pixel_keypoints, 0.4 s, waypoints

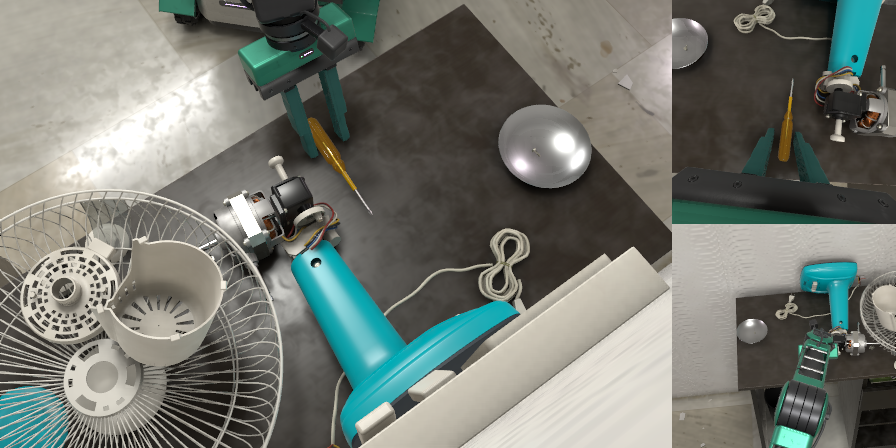R -14 -113 981, 20 62 76, -86 49 -17, 36. Camera 901, 0 -35 -94

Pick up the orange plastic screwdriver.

R462263508503357504468387504
